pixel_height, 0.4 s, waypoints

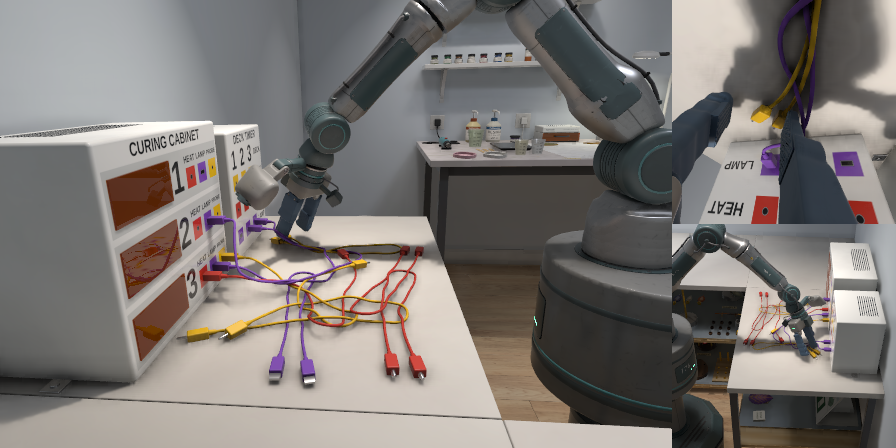R -119 281 862, -40 88 24, -59 -5 -81, 54. Base. Camera 314, -1 30 96, 100 3 0

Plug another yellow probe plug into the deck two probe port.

R281231033500500500500 B500500500
